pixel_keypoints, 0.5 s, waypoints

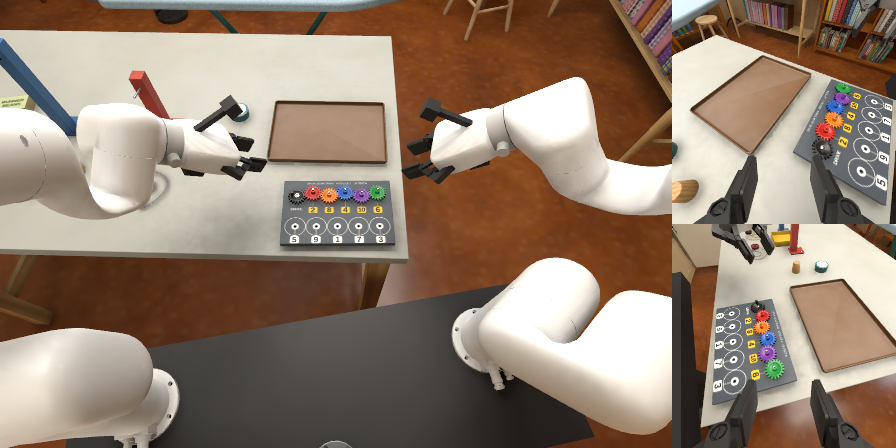R 158 -127 700, -70 17 69, 26 -84 47, 54. L -175 -139 722, 65 -3 76, 51 75 -42, 53. Camera 689, 0 -49 -87

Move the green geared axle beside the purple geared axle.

done
